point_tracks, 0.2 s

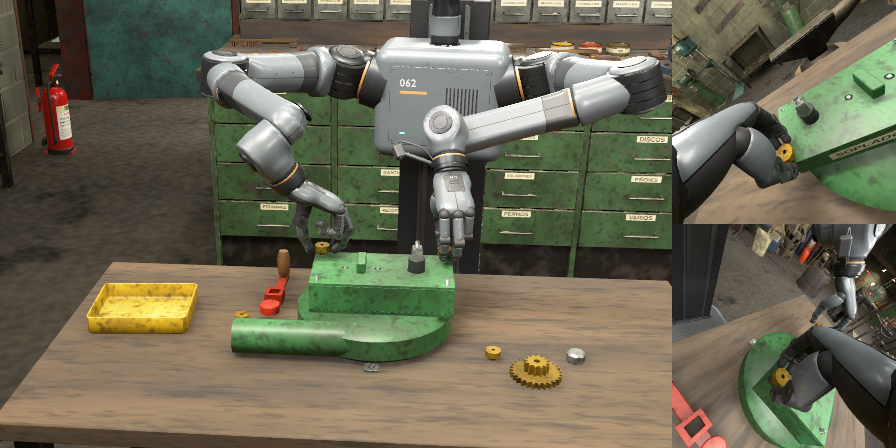R -26 37 1560, 0 93 38, 98 -7 18, 29, tips 17 25 123, 26 70 124, 6 69 124, -13 40 66. L 198 43 1547, 0 93 38, -13 -38 92, 30, tips 17 -23 123, 26 -70 124, 6 -71 125, -13 -40 67. Base. Camera 763, 0 -93 -38
0: (320.2, 181.1, 1.515)
1: (307.6, 244.0, 1.556)
2: (333.6, 241.9, 1.565)
3: (0.017, 0.025, 0.123)
4: (0.026, 0.070, 0.124)
5: (0.006, 0.069, 0.124)
6: (-0.013, 0.040, 0.066)
10: (447.4, 184.1, 1.502)
11: (440.5, 240.9, 1.570)
12: (447.3, 252.1, 1.524)
13: (0.017, -0.023, 0.123)
14: (0.026, -0.070, 0.124)
15: (0.006, -0.071, 0.125)
16: (-0.013, -0.040, 0.067)
base: (0.000, 0.000, 0.000)

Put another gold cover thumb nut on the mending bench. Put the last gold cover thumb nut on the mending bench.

0: (320.7, 181.0, 1.516)
1: (308.2, 243.0, 1.561)
2: (334.0, 242.8, 1.562)
3: (0.017, 0.024, 0.123)
4: (0.026, 0.070, 0.125)
5: (0.006, 0.070, 0.124)
6: (-0.013, 0.040, 0.067)
10: (448.5, 184.3, 1.502)
11: (444.0, 241.0, 1.571)
12: (445.8, 252.3, 1.524)
13: (0.017, -0.024, 0.123)
15: (0.006, -0.070, 0.125)
